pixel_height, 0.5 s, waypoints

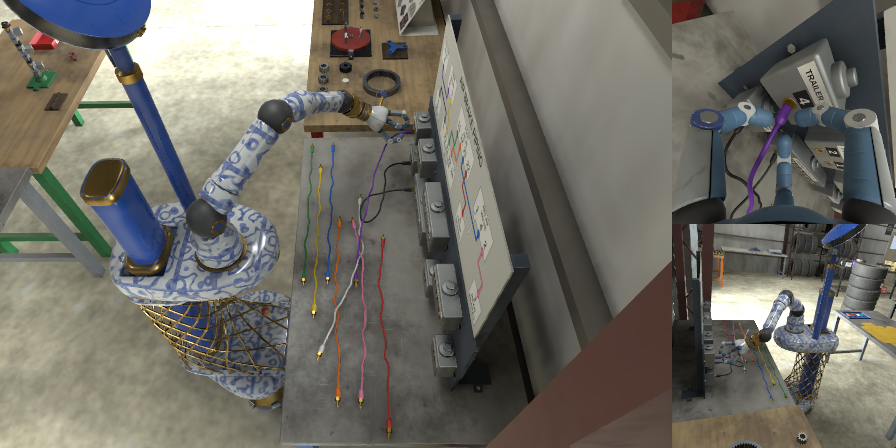R 208 1087 1196, 87 48 -6, 19 -44 -88, 28, tips 0 -22 132, 19 11 133, -19 11 133. Base. Camera 1305, -2 81 59, 100 3 0

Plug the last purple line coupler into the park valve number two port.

R389134237500519506499t500500500i500500500m500500500 B500500500
